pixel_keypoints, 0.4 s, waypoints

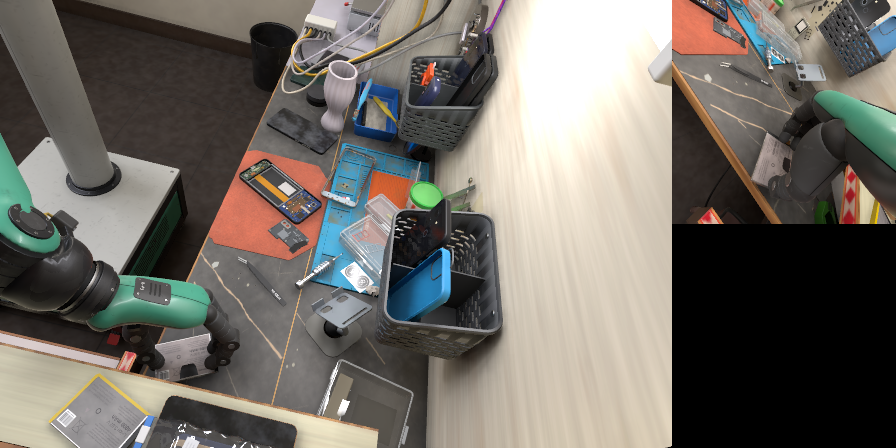R -207 179 572, -7 78 62, 97 -9 22, 54, tips 21 19 153, 30 95 155, 6 92 153. Camera 617, 17 -60 -78

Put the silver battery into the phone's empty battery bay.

R348539498340640502385630497t501511499i499491499m500499500
